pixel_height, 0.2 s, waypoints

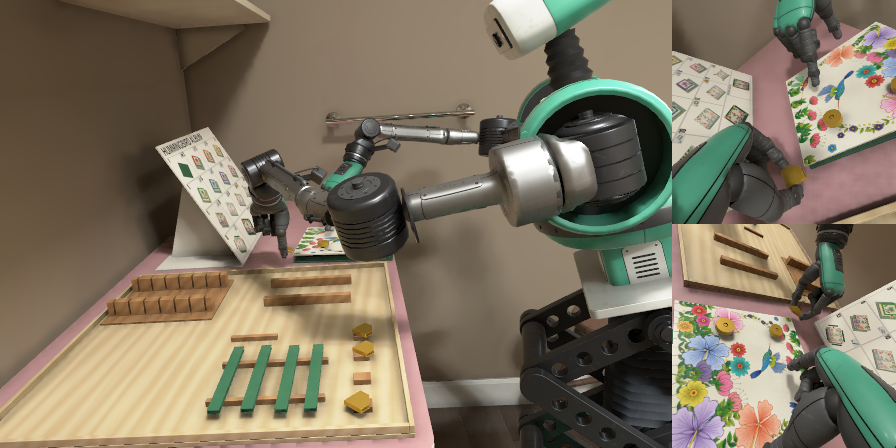R 1 337 1287, 1 100 1, -74 1 -68, 72, tips 15 -12 123, 16 106 124, 6 43 75, -10 40 67, -22 39 60. L -137 346 1125, 0 100 5, 9 5 -99, 10, tips 20 -29 124, 15 -65 125, 6 -45 63, -10 -43 56, -22 -42 50. Base. Camera 385, -2 26 97, 100 7 0

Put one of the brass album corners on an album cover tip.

R345219049499501500499t500500500i500500500m500500501r500500501l500500500 L280248038500500501490t499475491i504524491m500500500r500500500l500500500 B500500500
